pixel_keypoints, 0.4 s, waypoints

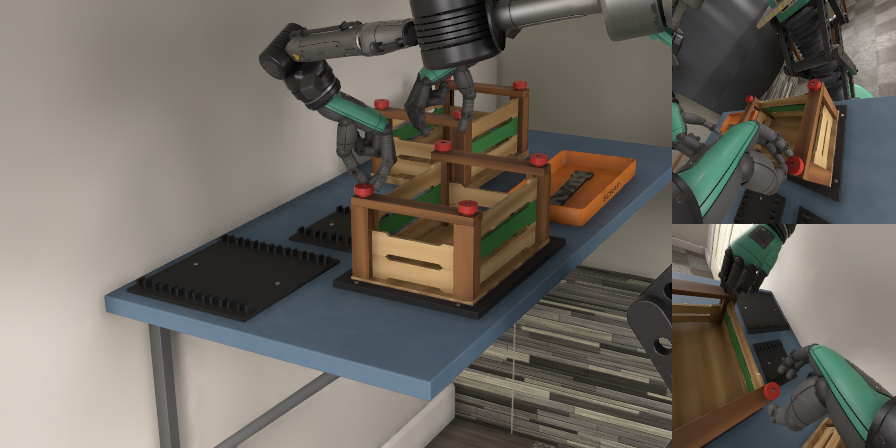R 173 -158 1809, 4 94 34, -99 7 -9, 46, tips 15 16 124, 24 77 126, 6 77 125, -10 40 66, -22 39 59. L 44 -63 1628, 4 93 37, -98 10 -14, 0, tips 7 -44 120, 24 -61 126, 6 -57 125, -10 -41 64, -22 -39 58. Base. Camera 667, -3 -94 -35

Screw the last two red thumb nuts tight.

R605244499626352499583355499t500500500i500499500m500500500r500500500l500500500 L524321498516442497536439498t508511504i499503499m500500500r500500500l500500500 B500500500
